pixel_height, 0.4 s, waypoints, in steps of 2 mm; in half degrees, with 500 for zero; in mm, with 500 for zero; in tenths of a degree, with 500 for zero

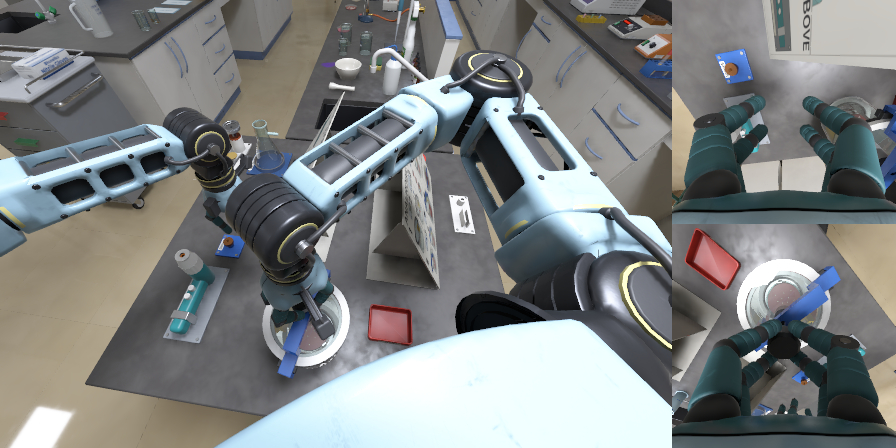R -56 407 136, -1 100 0, -84 0 -54, 5, tips 20 -10 128, 19 12 129, -19 13 130, -19 -13 130. L -200 447 313, 0 100 0, 95 0 -31, 38, tips 18 27 131, 19 -27 131, -19 -27 131, -19 27 131. Base. Camera 1542, 0 82 58, 100 0 0

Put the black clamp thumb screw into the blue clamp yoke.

R301301565500500499495t499522488i500466477m500463474r500537474 L242224548i500500500m500500500r500501500 B500500500
